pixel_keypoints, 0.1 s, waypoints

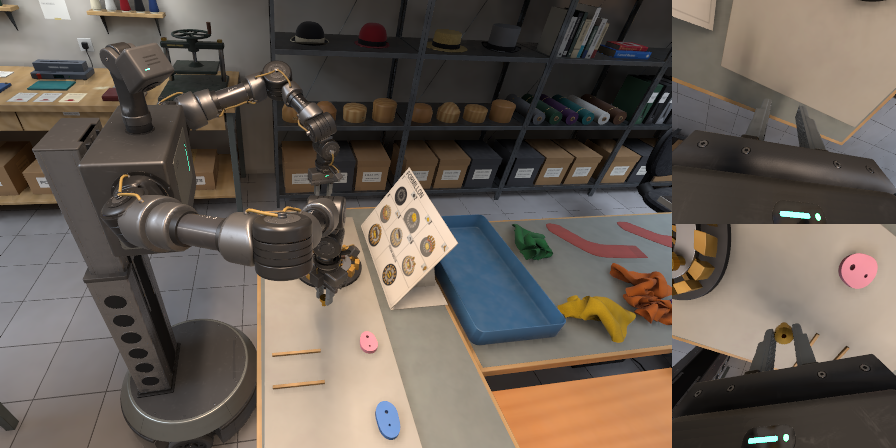R -32 200 1018, -7 79 61, 73 46 -51, 24. L -50 -101 1400, -7 79 61, -93 17 -33, 35. Base. Camera 904, 7 -79 -61

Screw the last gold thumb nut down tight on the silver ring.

R497536551488581538500584559 L488417499479460499493457499 B500500500
